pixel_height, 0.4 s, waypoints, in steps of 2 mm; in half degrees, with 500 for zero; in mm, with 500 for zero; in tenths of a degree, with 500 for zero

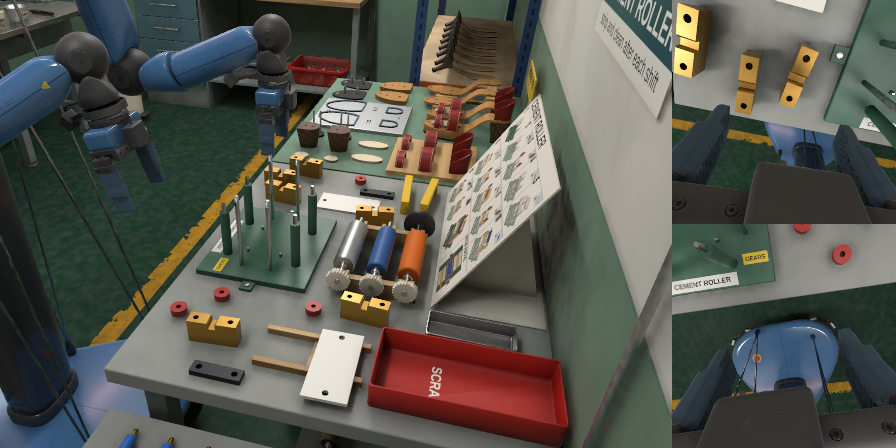R -316 455 806, 25 97 -5, -20 1 -98, 94. L -118 486 1094, 0 100 0, -20 0 -98, 94. Base. Camera 1467, 2 54 84, 100 -3 0

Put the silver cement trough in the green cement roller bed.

R139189506500500502500 L274139491 B516502496
